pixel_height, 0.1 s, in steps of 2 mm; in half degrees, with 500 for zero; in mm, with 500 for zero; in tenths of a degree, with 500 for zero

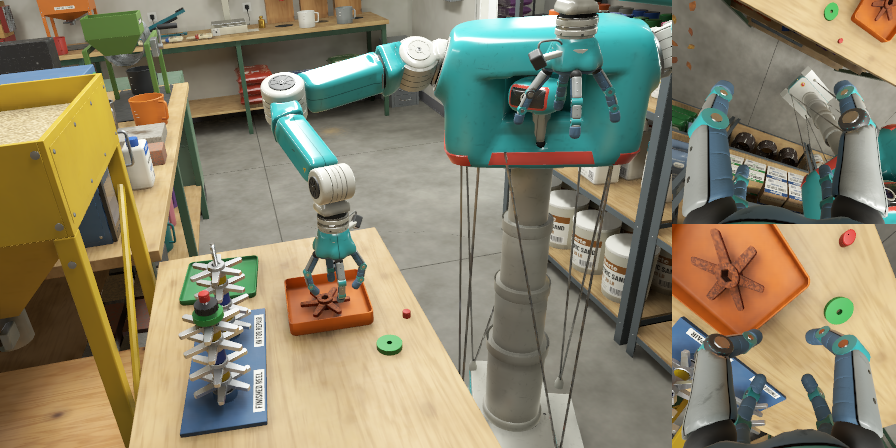R -49 617 937, -4 100 -6, 23 -5 -97, 65, tips 0 -39 123, 39 0 123, 0 39 124, -39 0 124. L 350 292 893, 0 100 0, -98 0 17, 126, tips 0 73 123, 73 0 123, 0 -73 123, -73 0 123. Base. Camera 1597, -4 46 89, 100 8 0

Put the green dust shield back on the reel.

R357301475503490498501t500500500i500500500m500500500r500500500 L565116652500500500500 B500500500
